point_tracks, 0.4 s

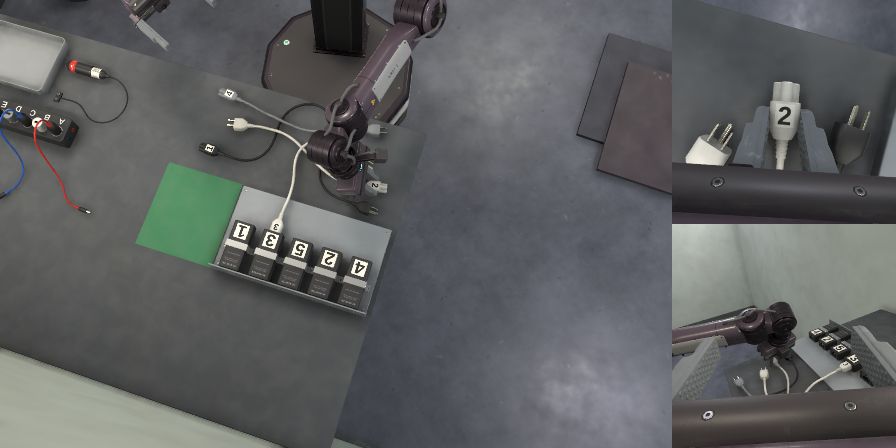R -278 -379 1160, 73 67 -14, -68 72 -12, 110. L 80 -87 1392, 47 28 84, -13 96 -25, 23. Camera 2158, -3 -27 -96
0: (142.2, -18.5, 1.177)
1: (210.9, -2.9, 1.168)
2: (161.8, 44.7, 1.153)
10: (346.8, 164.9, 1.291)
11: (369.7, 193.4, 1.387)
12: (372.0, 175.2, 1.397)

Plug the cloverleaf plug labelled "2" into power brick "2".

0: (142.2, -18.5, 1.177)
1: (210.9, -2.9, 1.168)
2: (161.8, 44.8, 1.153)
10: (346.1, 159.9, 1.272)
11: (368.4, 187.7, 1.368)
12: (370.9, 179.3, 1.373)
